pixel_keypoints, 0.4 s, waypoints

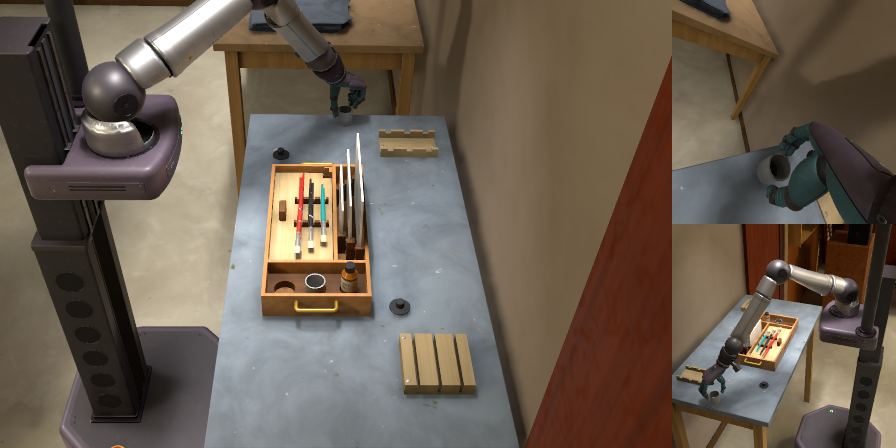R 24 -318 1927, -2 74 67, 70 -47 54, 53, tips 15 13 124, 24 81 126, 7 80 126, -10 40 66, -21 39 59. Base. Camera 1108, 2 -74 -67

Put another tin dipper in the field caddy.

R509270502501334504516322500t500507500i500491500m500493500r500500500l500500499 B500500500
